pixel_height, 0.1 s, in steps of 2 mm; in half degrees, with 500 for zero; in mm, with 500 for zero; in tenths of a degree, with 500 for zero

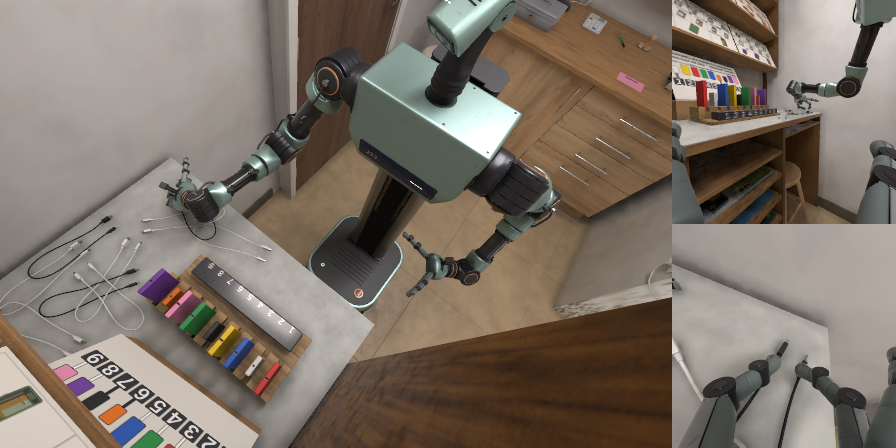R -419 944 543, -63 57 53, 38 -36 85, 56, tips 0 -12 145, 12 103 128, -12 19 146. L 338 944 330, -98 -20 5, 4 5 100, 126, tips 0 96 132, 12 -103 128, -12 -103 128. Base. Camera 1848, 11 90 43, 99 -12 0

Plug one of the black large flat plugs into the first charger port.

R169187450500500499501t500500500i500500500m500500500 L404260452t500500500i500500500m500500500
